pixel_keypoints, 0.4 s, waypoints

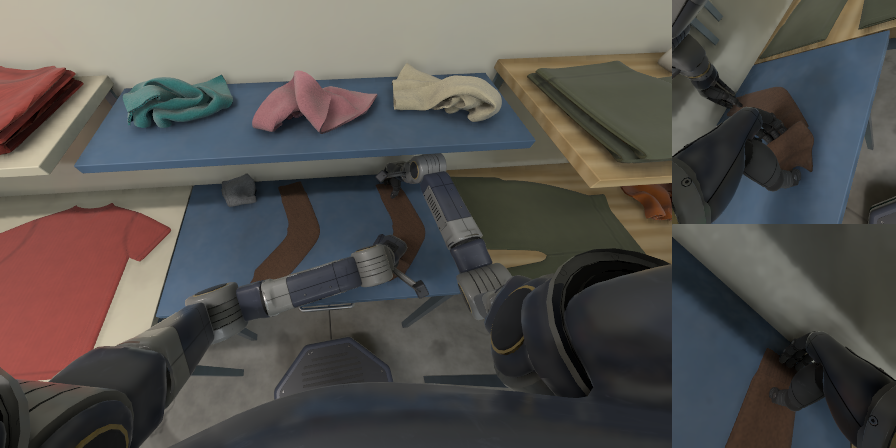R 182 -120 833, 0 52 85, -20 -83 51, 42, tips 15 19 125, 21 75 126, 4 75 126, -13 76 121, -28 78 109. L 150 111 693, 2 50 86, -58 71 -40, 58, tips 15 -10 124, 21 -84 125, 4 -84 125, -13 -84 122, -28 -86 110. Base. Head -10 58. Camera 1463, 0 -53 -85

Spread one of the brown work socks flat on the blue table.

R560407504556459501549434507t500500500i500500500m500500500r500500500l500500500 L561531505546573507558544502t500500500i500499499m500500500r500500500l500500500 B500500500
